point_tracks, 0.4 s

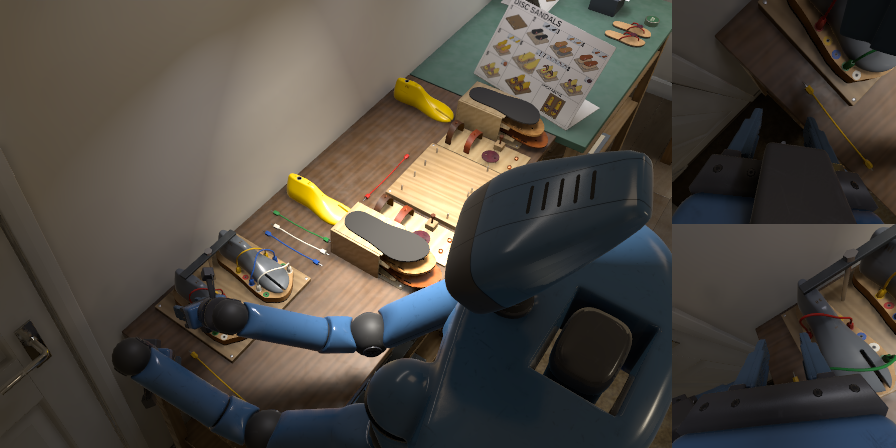R -349 199 1578, -57 2 82, 78 -29 55, 44. L -405 325 1554, 3 26 96, 100 1 -3, 60. Base. Camera 2285, 0 -67 -75
0: (208.8, 311.2, 1.480)
1: (175.6, 311.6, 1.561)
2: (200.0, 301.9, 1.596)
10: (146.0, 358.7, 1.438)
11: (178.7, 362.3, 1.553)
12: (144.7, 361.8, 1.555)
base: (0.000, 0.000, 0.000)

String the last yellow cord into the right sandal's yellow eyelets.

0: (217.4, 354.8, 1.523)
1: (181.9, 350.3, 1.598)
2: (202.9, 334.1, 1.631)
10: (149.2, 385.4, 1.419)
11: (175.1, 382.0, 1.541)
12: (139.9, 389.4, 1.529)
